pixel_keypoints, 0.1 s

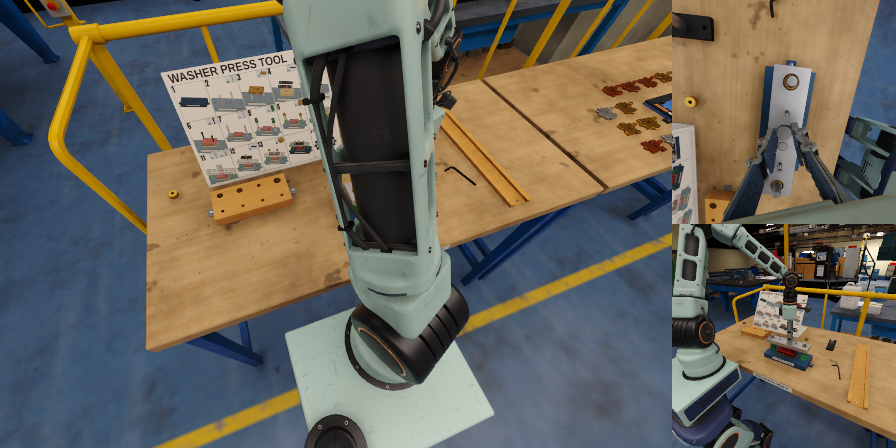R 153 -127 667, 0 53 85, 68 62 -39, 25. Base. Camera 626, 0 -53 -85

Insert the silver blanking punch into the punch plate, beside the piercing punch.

R572362500552412503570431497 B500500500
